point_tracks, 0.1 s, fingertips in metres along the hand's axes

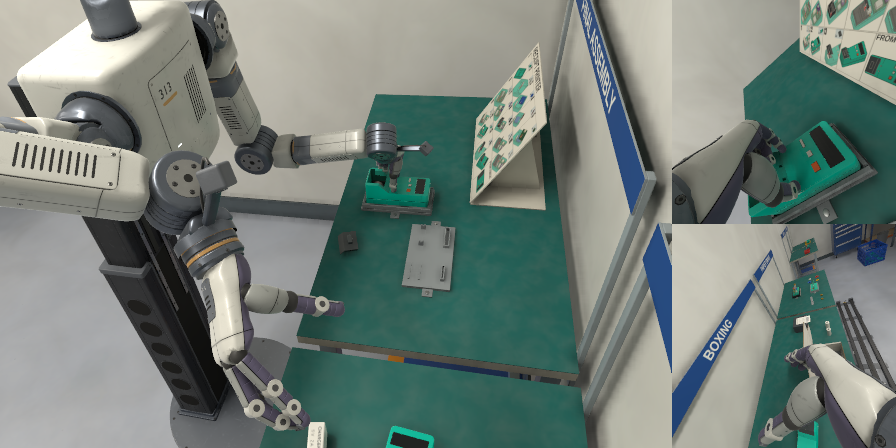R -20 137 533, 86 46 22, -30 81 -50, 96, tips 15 -12 123, 21 106 124, 4 106 125, -13 107 122, -28 104 102. L 159 -117 1423, 9 73 68, -22 68 -70, 29, tips 15 -16 124, 15 -77 125, 6 -43 74, -10 -40 66, -21 -39 59. Camera 961, -9 -73 -68
0: (205.2, 308.9, 0.507)
1: (332.6, 307.8, 0.562)
2: (295.1, 416.9, 0.504)
3 thumb: (0.015, -0.012, 0.123)
4 index: (0.021, 0.106, 0.124)
5 middle: (0.004, 0.106, 0.125)
6 ring: (-0.013, 0.107, 0.122)
7 little: (-0.028, 0.104, 0.102)
10: (394.0, 141.9, 1.341)
11: (393.2, 185.0, 1.405)
12: (395.8, 173.5, 1.440)
13 thumb: (0.015, -0.016, 0.124)
14 index: (0.015, -0.077, 0.125)
15 middle: (0.006, -0.043, 0.074)
16 ring: (-0.010, -0.040, 0.066)
17 little: (-0.021, -0.039, 0.059)

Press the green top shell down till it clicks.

0: (205.6, 309.0, 0.507)
1: (332.9, 307.9, 0.562)
2: (295.5, 417.0, 0.504)
10: (394.1, 144.1, 1.346)
11: (393.2, 187.0, 1.410)
12: (395.8, 175.6, 1.444)
13 thumb: (0.015, -0.016, 0.125)
14 index: (0.015, -0.078, 0.126)
15 middle: (0.006, -0.044, 0.075)
16 ring: (-0.009, -0.040, 0.066)
